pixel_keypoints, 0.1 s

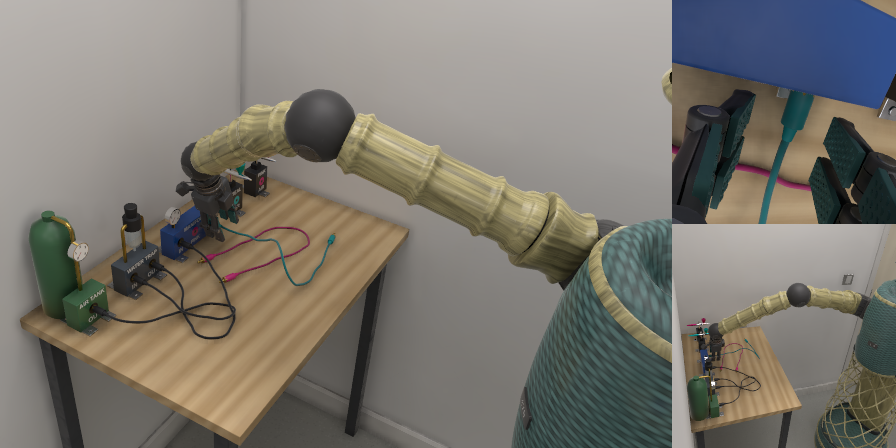R -283 1 1643, 6 61 79, 47 -72 51, 50. Base. Camera 1856, 9 -82 -57

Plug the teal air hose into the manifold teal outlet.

R376454500383508505391491495 B500500500
